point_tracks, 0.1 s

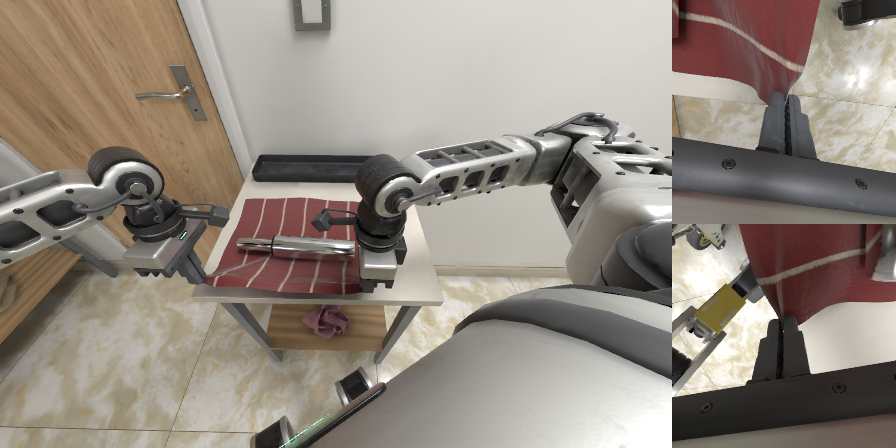R 59 110 410, -1 75 66, 4 -66 75, 2. L -261 97 418, 0 75 66, -5 66 -75, 2. Base. Head -28 48. Camera 441, 0 -67 -74
0: (375.4, 236.6, 0.331)
1: (367.4, 288.6, 0.402)
2: (366.6, 278.1, 0.419)
10: (162.7, 227.4, 0.338)
11: (192.0, 279.8, 0.409)
12: (198.2, 269.8, 0.426)
base: (0.000, 0.000, 0.000)
head: (-0.487, 0.839)

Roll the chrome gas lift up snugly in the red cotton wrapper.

0: (376.7, 208.2, 0.328)
1: (368.5, 265.7, 0.399)
2: (367.6, 255.3, 0.417)
10: (161.7, 197.1, 0.334)
11: (191.7, 255.1, 0.406)
12: (198.1, 245.7, 0.423)
